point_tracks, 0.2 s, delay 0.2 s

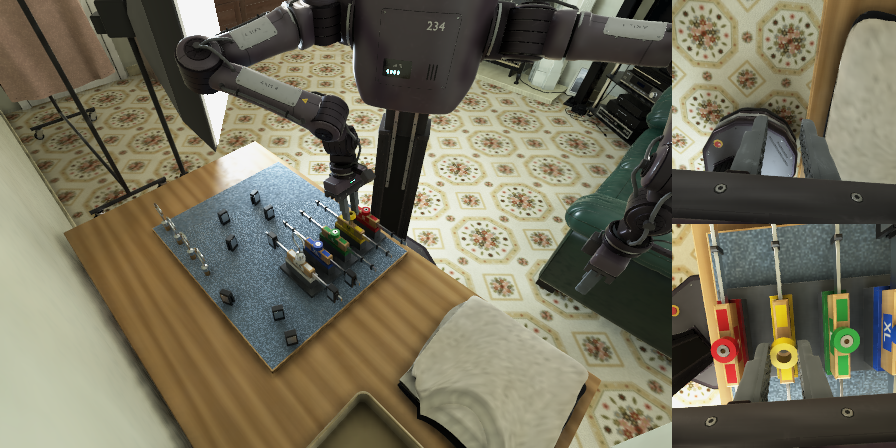R 39 -30 941, 14 78 61, -71 50 -49, 23. L 520 121 736, -1 69 73, -72 50 -48, 28. Base. Camera 1542, 0 -69 -73
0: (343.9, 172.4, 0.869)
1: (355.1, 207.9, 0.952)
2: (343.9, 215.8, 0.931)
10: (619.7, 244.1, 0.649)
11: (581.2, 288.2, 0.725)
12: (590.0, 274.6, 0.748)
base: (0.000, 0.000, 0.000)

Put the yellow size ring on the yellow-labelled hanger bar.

0: (343.4, 172.7, 0.870)
1: (351.8, 210.2, 0.948)
2: (346.6, 213.9, 0.938)
10: (619.4, 243.8, 0.649)
11: (581.0, 288.0, 0.725)
12: (589.8, 274.4, 0.748)
